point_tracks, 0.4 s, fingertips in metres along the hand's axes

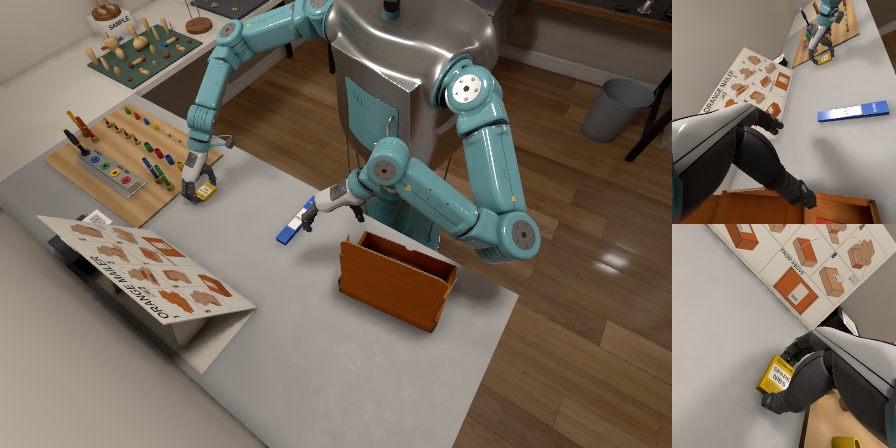R -408 -104 1098, 5 55 83, -54 71 -44, 55, tips 15 12 124, 21 82 125, 4 83 125. L -3 -7 798, 5 55 83, 99 -10 1, 96, tips 15 12 123, 21 -106 124, 4 -106 126. Base. Camera 853, -5 -55 -83
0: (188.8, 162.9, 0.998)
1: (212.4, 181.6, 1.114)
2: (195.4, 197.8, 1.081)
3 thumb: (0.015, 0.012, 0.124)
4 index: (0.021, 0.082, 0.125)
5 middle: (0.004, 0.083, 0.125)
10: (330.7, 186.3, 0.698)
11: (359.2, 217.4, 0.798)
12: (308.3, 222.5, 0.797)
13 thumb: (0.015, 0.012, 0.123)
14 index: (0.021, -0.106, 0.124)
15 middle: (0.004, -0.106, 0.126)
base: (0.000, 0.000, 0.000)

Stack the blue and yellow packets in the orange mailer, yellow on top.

0: (186.2, 158.4, 0.983)
1: (208.8, 179.3, 1.096)
2: (194.8, 192.4, 1.070)
3 thumb: (0.016, 0.022, 0.124)
4 index: (0.021, 0.074, 0.125)
5 middle: (0.005, 0.079, 0.125)
10: (330.8, 186.2, 0.698)
11: (359.3, 217.4, 0.798)
12: (308.4, 222.5, 0.797)
13 thumb: (0.015, 0.013, 0.123)
14 index: (0.020, -0.106, 0.124)
